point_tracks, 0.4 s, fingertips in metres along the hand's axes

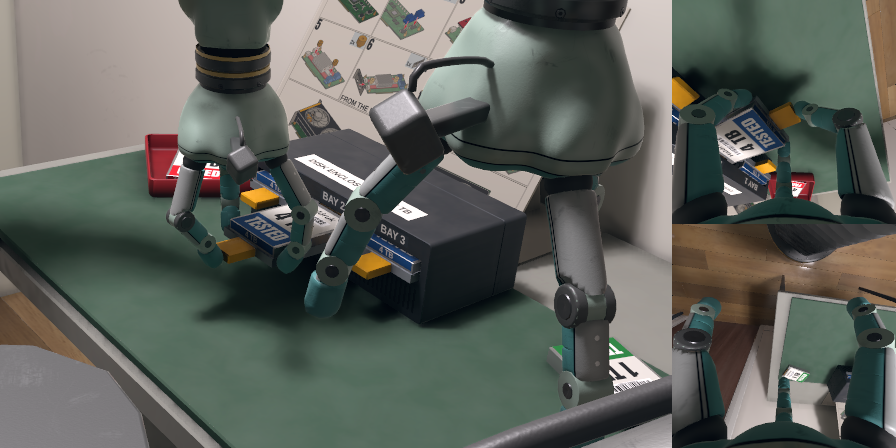R 74 47 462, -9 90 42, -31 -43 85, 142, tips 0 -82 147, 71 41 147, -71 41 147. L -88 18 846, -4 89 45, -77 26 -58, 63, tips 0 21 146, 42 -24 146, -42 -24 147. Camera 448, 9 -90 -43
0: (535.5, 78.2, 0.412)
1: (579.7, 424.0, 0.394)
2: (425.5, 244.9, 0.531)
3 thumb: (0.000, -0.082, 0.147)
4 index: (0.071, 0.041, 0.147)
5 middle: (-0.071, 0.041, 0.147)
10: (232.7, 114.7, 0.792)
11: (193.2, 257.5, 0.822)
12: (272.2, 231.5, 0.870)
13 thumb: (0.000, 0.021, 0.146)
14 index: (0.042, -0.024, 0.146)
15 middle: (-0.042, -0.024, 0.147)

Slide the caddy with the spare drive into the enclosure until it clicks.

0: (534.8, 77.9, 0.411)
1: (579.2, 424.0, 0.393)
2: (425.0, 244.5, 0.531)
10: (247.8, 111.3, 0.800)
11: (216.4, 250.4, 0.835)
12: (279.6, 229.2, 0.874)
13 thumb: (0.000, 0.010, 0.141)
14 index: (0.018, -0.014, 0.141)
15 middle: (-0.018, -0.015, 0.142)
